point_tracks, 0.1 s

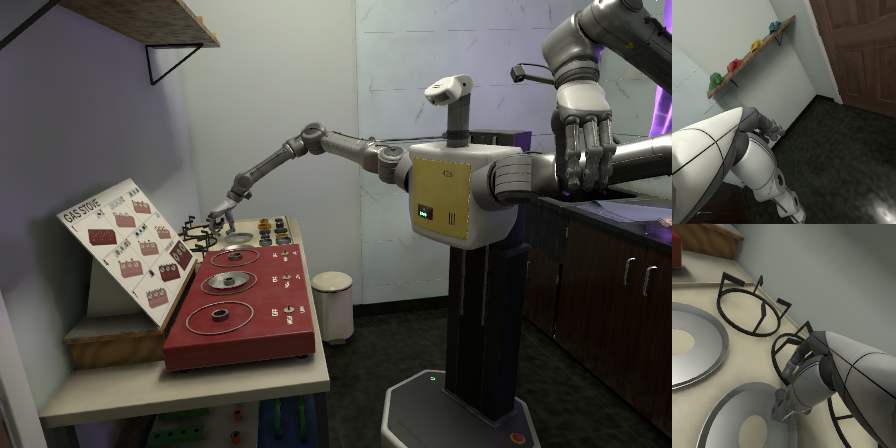R -457 43 1675, 4 96 29, -90 16 -40, 8, tips 17 33 122, 19 68 124, 7 47 80, -11 44 71. L 374 -81 666, 4 96 28, 21 -28 94, 104, tips 9 10 133, 25 -112 135, 6 -113 135, -11 -113 131. Base. Camera 535, -4 -96 -28
0: (218.9, 205.0, 1.641)
1: (225.9, 233.1, 1.681)
2: (218.9, 234.3, 1.670)
3: (0.017, 0.033, 0.122)
4: (0.019, 0.068, 0.124)
5: (0.007, 0.047, 0.080)
6: (-0.011, 0.044, 0.071)
10: (576.0, 94.9, 0.632)
11: (555.4, 166.7, 0.724)
12: (579.9, 179.8, 0.608)
13: (0.009, 0.010, 0.133)
14: (0.025, -0.112, 0.135)
15: (0.006, -0.113, 0.135)
16: (-0.011, -0.113, 0.131)
base: (0.000, 0.000, 0.000)

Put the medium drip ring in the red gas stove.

0: (219.2, 205.1, 1.641)
1: (226.2, 233.2, 1.681)
2: (219.2, 234.4, 1.670)
4: (0.019, 0.068, 0.123)
10: (575.8, 94.9, 0.632)
11: (555.3, 166.6, 0.724)
12: (579.7, 179.8, 0.608)
